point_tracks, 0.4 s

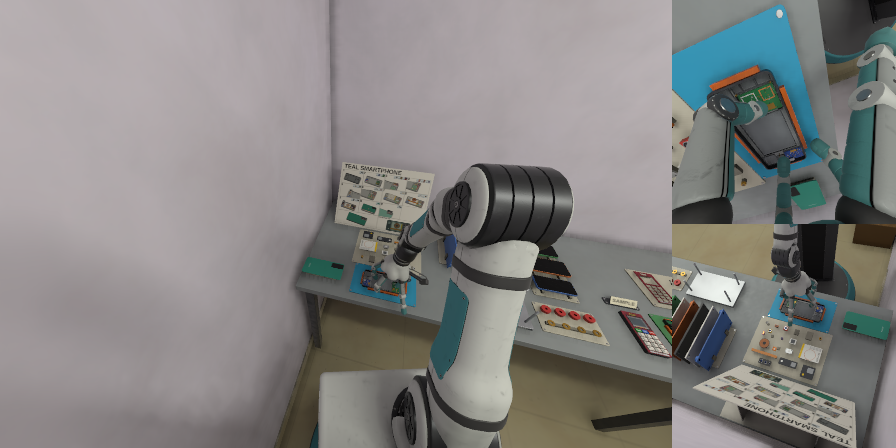R 191 226 845, -17 72 68, -99 -11 -12, 72, tips 0 -44 146, 112 -37 130, 25 36 146, -26 36 146, -113 -37 129. Base. Camera 780, 0 -73 -69
0: (396.8, 263.9, 0.764)
1: (397.1, 283.8, 0.851)
2: (373.8, 281.8, 0.839)
3: (0.000, -0.044, 0.146)
4: (0.112, -0.037, 0.130)
5: (0.025, 0.036, 0.146)
6: (-0.026, 0.036, 0.146)
7: (-0.113, -0.037, 0.129)
base: (0.000, 0.000, 0.000)

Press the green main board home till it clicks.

0: (395.8, 268.6, 0.780)
1: (396.0, 287.7, 0.866)
2: (373.2, 285.7, 0.855)
3: (0.000, -0.044, 0.147)
4: (0.113, -0.037, 0.129)
6: (-0.026, 0.035, 0.146)
7: (-0.113, -0.037, 0.130)
